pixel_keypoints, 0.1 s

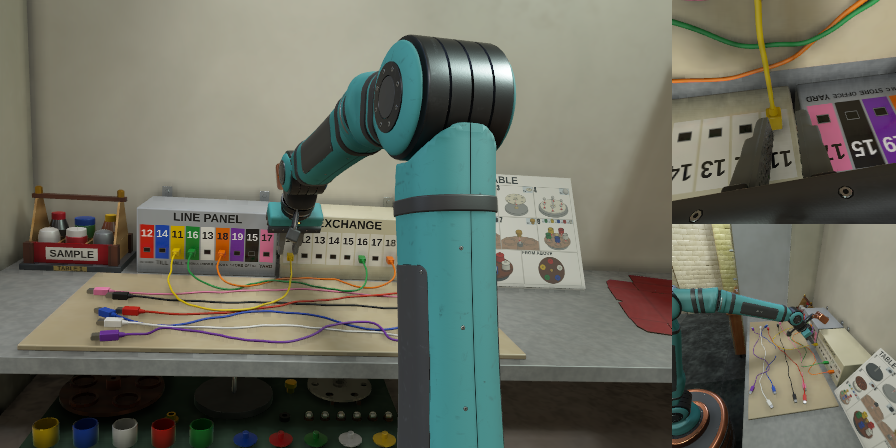R -106 52 1255, -20 68 71, -96 -1 -27, 22. Camera 381, 6 -98 -19

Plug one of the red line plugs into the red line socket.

R453468464446527464431528460
